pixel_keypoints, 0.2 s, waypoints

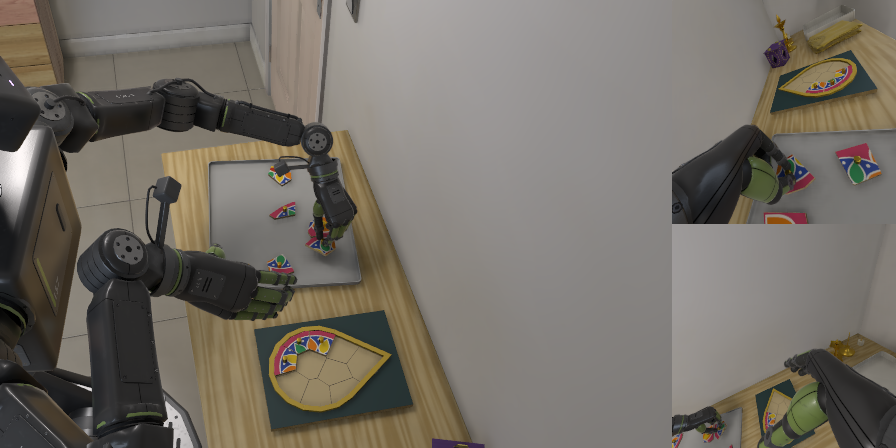R -119 60 1003, 21 -7 97, 90 40 -17, 96, tips 15 -12 123, 21 106 124, 4 106 125, -13 107 122, -28 104 102. L -26 32 1551, -21 70 68, -63 -63 46, 0, tips 15 -35 124, 16 -55 125, 6 -45 65, -10 -42 58, -22 -41 53. Base. Camera 1264, 8 -64 -77

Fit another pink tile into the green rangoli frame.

R384582500380537500452588500 L497461489484519488489525490t501494498i501506498m500500500r500500500l501501501 B499500500
